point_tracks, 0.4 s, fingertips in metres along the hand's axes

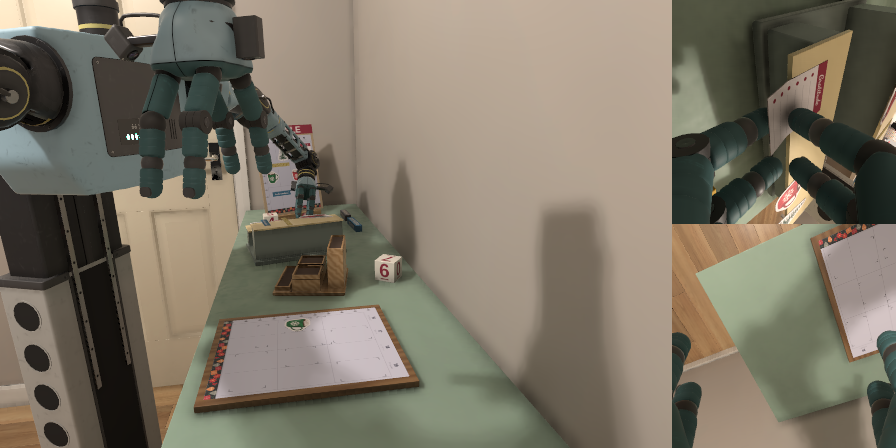R -109 -50 373, 3 97 26, 24 -26 94, 112, tips 19 -66 131, 19 66 131, -19 66 131, -19 -66 131. L -99 -31 1290, 0 83 -56, 20 -55 -81, 5, tips 19 10 131, 19 -11 131, -19 -9 132, -19 11 131. Base. Camera 367, -3 -97 -26
0: (199.8, 24.8, 0.343)
1: (170.7, 179.9, 0.312)
2: (247.2, 160.4, 0.435)
3 thumb: (0.019, -0.066, 0.131)
4 index: (0.019, 0.066, 0.131)
5 middle: (-0.019, 0.066, 0.131)
6 ring: (-0.019, -0.066, 0.131)
10: (305.0, 183.5, 1.357)
11: (304.1, 210.8, 1.280)
12: (303.0, 215.4, 1.300)
13 thumb: (0.019, 0.010, 0.131)
14 index: (0.019, -0.011, 0.131)
15 middle: (-0.019, -0.009, 0.132)
16 ring: (-0.019, 0.011, 0.131)
base: (0.000, 0.000, 0.000)

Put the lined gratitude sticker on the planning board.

0: (199.4, 25.0, 0.342)
1: (170.4, 180.3, 0.312)
2: (247.0, 160.5, 0.435)
10: (304.9, 183.0, 1.356)
11: (303.8, 210.7, 1.281)
12: (302.9, 214.3, 1.297)
13 thumb: (0.019, 0.005, 0.130)
14 index: (0.019, -0.006, 0.130)
15 middle: (-0.019, -0.002, 0.130)
16 ring: (-0.019, 0.006, 0.130)
